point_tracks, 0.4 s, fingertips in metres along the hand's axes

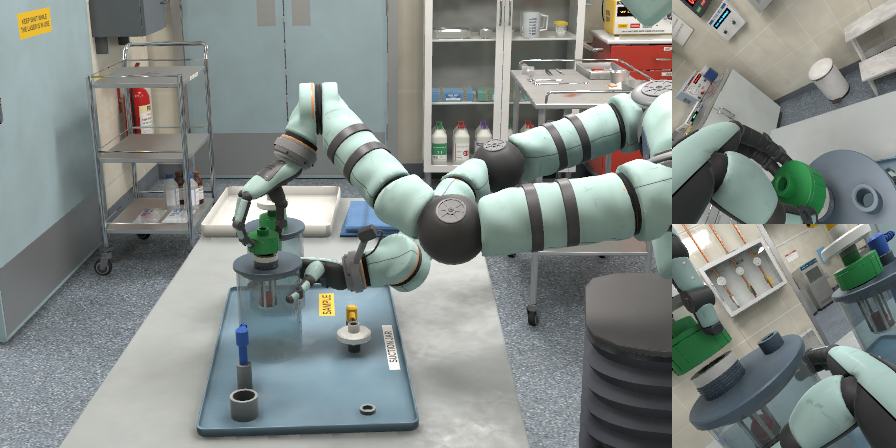R -96 99 1384, -75 40 -53, -64 -22 74, 81, tips 13 -8 104, 18 96 100, 3 95 102. L -107 16 1338, 2 95 30, 82 -19 54, 39, tips 13 -13 105, 18 -65 105, 3 -65 106. Base. Camera 620, -2 -95 -30
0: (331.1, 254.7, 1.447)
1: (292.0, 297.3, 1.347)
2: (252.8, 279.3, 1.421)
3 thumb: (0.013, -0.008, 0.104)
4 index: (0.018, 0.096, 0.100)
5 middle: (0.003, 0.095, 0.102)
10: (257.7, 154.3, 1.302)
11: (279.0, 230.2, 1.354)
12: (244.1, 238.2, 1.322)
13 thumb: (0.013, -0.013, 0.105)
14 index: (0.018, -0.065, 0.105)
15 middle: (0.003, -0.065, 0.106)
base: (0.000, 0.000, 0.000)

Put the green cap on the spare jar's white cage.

0: (331.3, 254.8, 1.447)
1: (291.4, 297.0, 1.348)
2: (253.8, 279.8, 1.419)
3 thumb: (0.013, 0.009, 0.106)
4 index: (0.017, 0.084, 0.104)
5 middle: (0.003, 0.088, 0.103)
10: (258.4, 161.3, 1.305)
11: (276.5, 237.8, 1.352)
12: (250.6, 244.1, 1.329)
13 thumb: (0.014, -0.028, 0.102)
14 index: (0.017, -0.056, 0.104)
15 middle: (0.003, -0.058, 0.104)
